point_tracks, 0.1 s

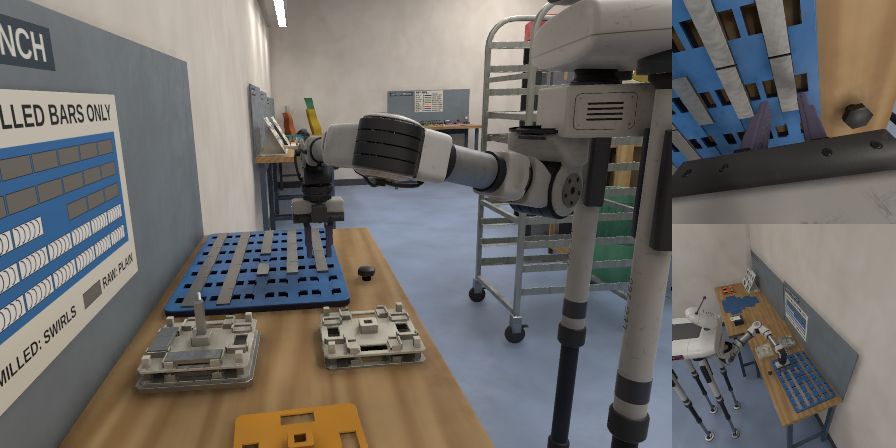R -38 62 1089, 3 97 24, 99 -6 12, 32. Base. Camera 377, -3 -97 -24
0: (316.4, 198.2, 1.061)
1: (306.6, 251.4, 1.086)
2: (329.8, 250.0, 1.092)
base: (0.000, 0.000, 0.000)

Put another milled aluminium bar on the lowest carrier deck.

0: (318.2, 201.4, 1.072)
1: (308.5, 253.8, 1.098)
2: (331.4, 252.6, 1.103)
